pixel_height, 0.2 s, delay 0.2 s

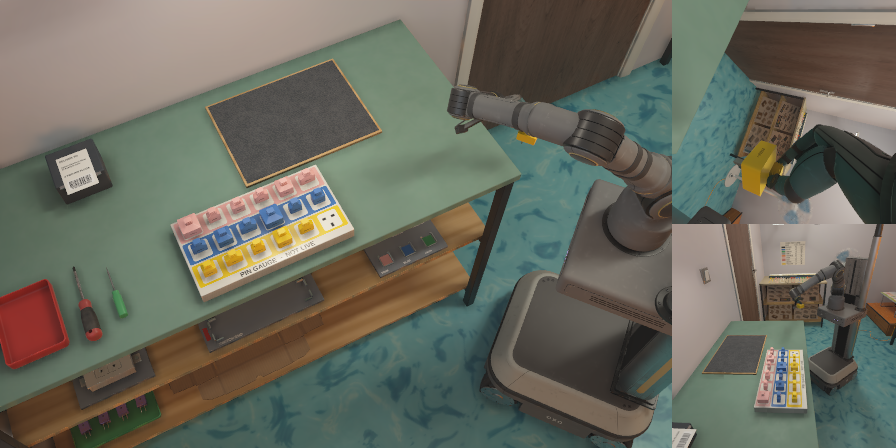R 414 1265 1030, 71 62 -33, 42 0 91, 3, tips 13 27 104, 13 51 105, 5 34 54. Base. Camera 1415, -2 85 52, 100 3 0

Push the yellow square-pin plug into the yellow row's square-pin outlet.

R529124150500500500497t503529486i507469483m500500500 B542584449
